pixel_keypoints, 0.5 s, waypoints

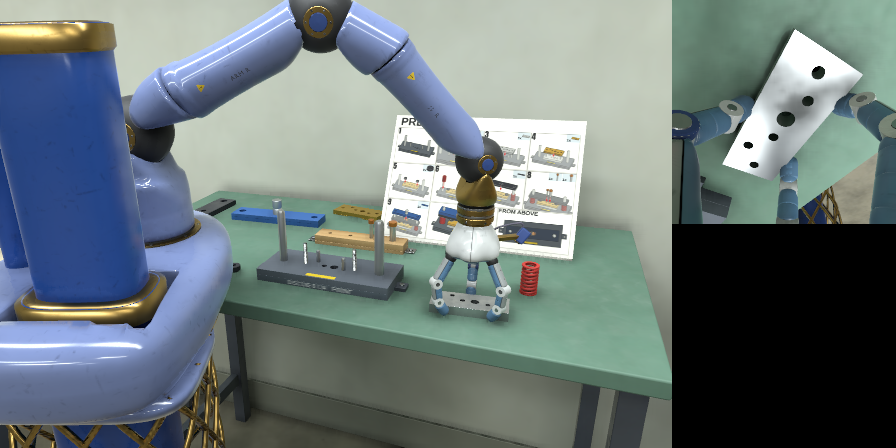R 230 136 940, 2 94 33, -31 32 -90, 71, tips 0 -35 147, 39 28 146, -38 28 147. Base. Camera 469, -3 -94 -34

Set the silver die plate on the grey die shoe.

R636476481634562476630591488t500529488i488476496m512477496 B500500500
